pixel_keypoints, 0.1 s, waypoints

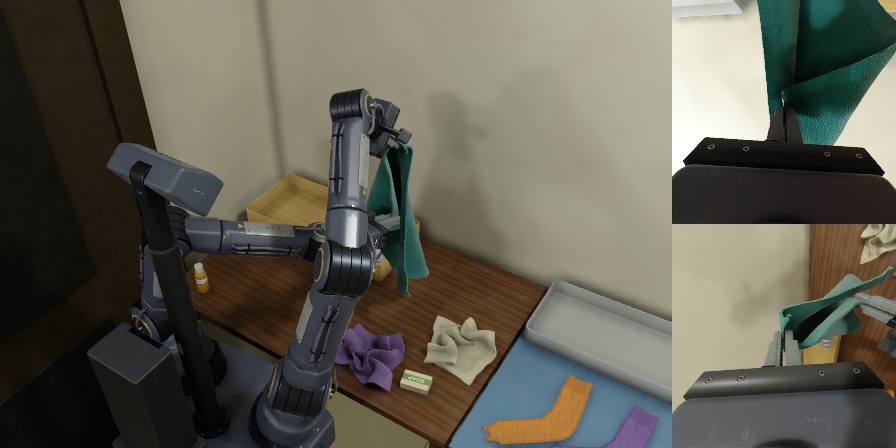R 127 -180 1520, 44 18 88, -37 93 0, 4. L 130 -11 1598, 76 -23 61, -64 -45 62, 3. Base. Camera 1376, -5 -78 -63

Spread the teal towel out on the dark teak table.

R532353500555372500552382500 L503500510542484504547489507 B500500500
